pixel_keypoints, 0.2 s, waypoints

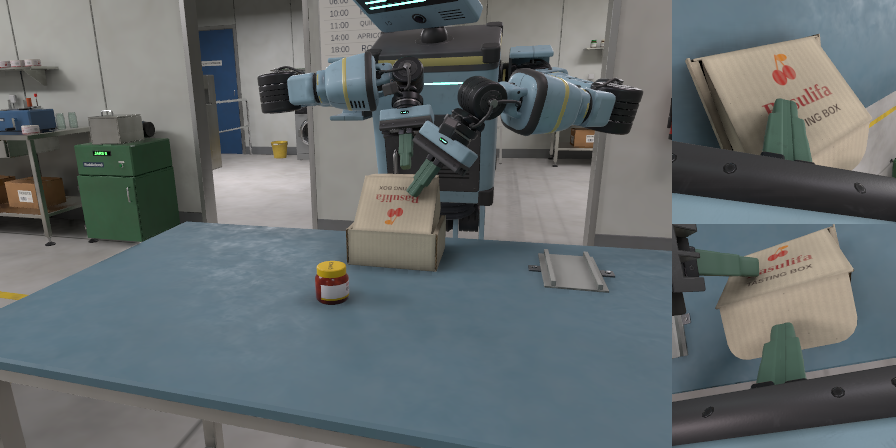R 148 -130 1072, -7 95 -30, -94 4 33, 0. L 153 -67 983, -55 79 27, -64 -60 48, 0. Base. Camera 355, -3 -96 -28

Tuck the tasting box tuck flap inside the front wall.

R570339503 L615371502 B500500500
